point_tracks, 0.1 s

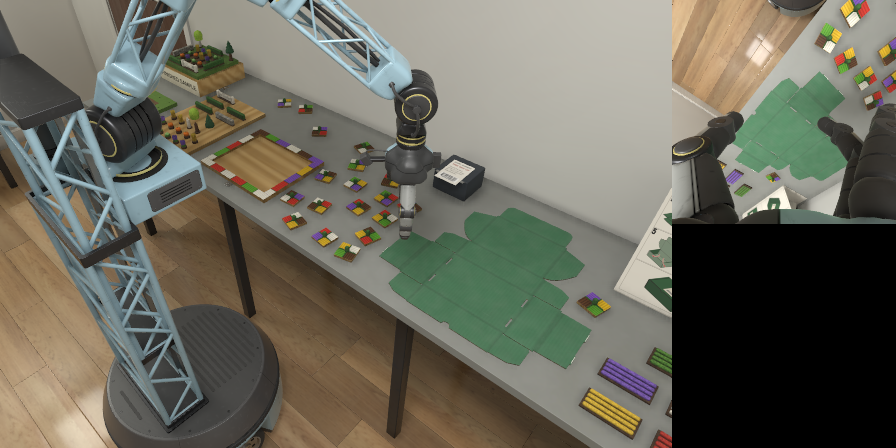R 155 -33 1130, 2 75 66, 8 -66 75, 103, tips 0 -68 176, 30 121 160, 0 58 178, -30 121 160. Base. Camera 999, -2 -75 -66
0: (407.5, 164.6, 1.051)
1: (404.1, 226.4, 1.085)
2: (402.7, 191.9, 1.176)
3: (0.000, -0.068, 0.176)
4: (0.030, 0.121, 0.160)
5: (0.000, 0.058, 0.178)
6: (-0.030, 0.121, 0.160)
base: (0.000, 0.000, 0.000)

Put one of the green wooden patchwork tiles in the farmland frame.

0: (403.3, 164.0, 1.106)
1: (393.9, 219.4, 1.148)
2: (404.9, 192.9, 1.222)
3: (0.000, -0.059, 0.176)
4: (0.030, 0.126, 0.156)
5: (0.000, 0.046, 0.178)
6: (-0.030, 0.126, 0.156)
